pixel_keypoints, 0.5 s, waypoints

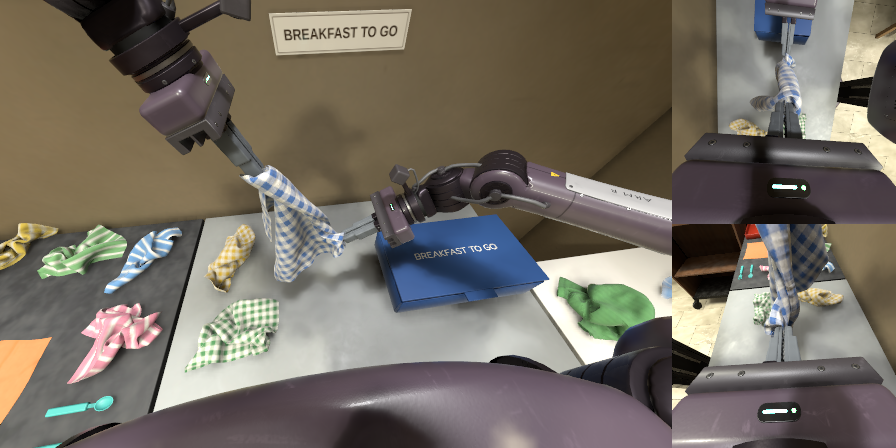R 27 24 478, -85 41 33, -14 -78 61, 2. L -115 -79 311, 33 54 77, 15 78 -61, 2. Base. Head -8 52. Camera 667, 0 -61 -79

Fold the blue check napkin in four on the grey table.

R564478503512519505510510497 L340277501416422496417404504 B500500500
